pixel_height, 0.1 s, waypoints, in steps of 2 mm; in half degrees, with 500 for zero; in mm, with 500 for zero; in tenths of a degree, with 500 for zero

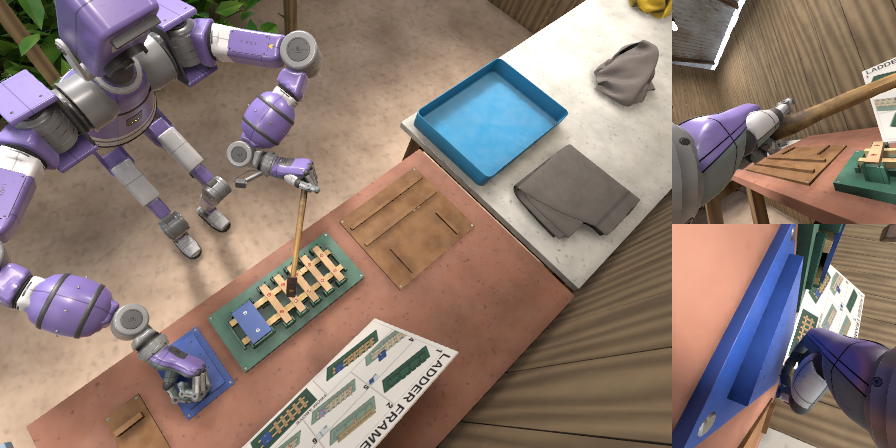R -247 946 -2, 11 41 -91, 99 0 12, 0, tips 17 41 106, 19 53 107, 6 44 71, -10 40 64. L 21 883 493, 67 62 -42, -69 72 -5, 0, tips 64 -96 79, 22 -37 62, 5 -41 52, -12 -41 47. Base. Camera 1770, 7 90 42, 100 -8 0

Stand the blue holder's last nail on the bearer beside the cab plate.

R189404412500500499500t500502499i500498499m500500498r500500498 L317195444499500500500t500501501i500498497m500496500r500500500 B500500500
